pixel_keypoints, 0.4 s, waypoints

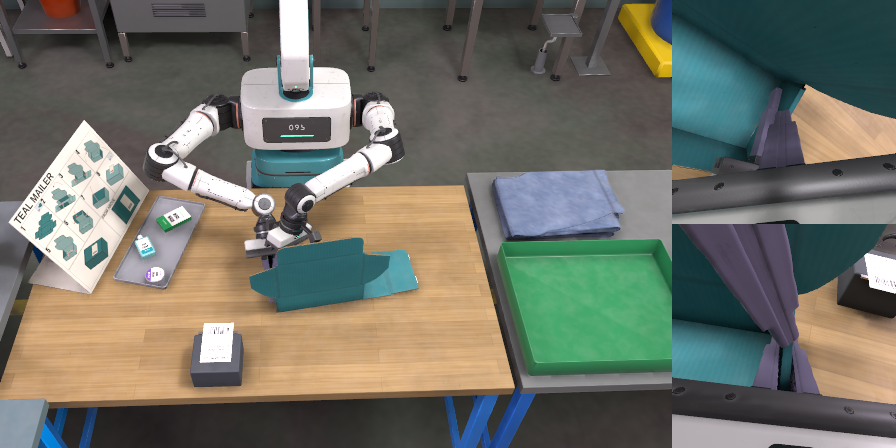R -167 203 1792, 14 99 -8, -98 13 -15, 12. L -162 142 1759, -28 80 53, -58 30 -76, 0. Base. Camera 1491, 2 -67 -74

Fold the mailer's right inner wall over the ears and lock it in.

R433551511444614508432616508 L449538511437590512442585511 B500500500
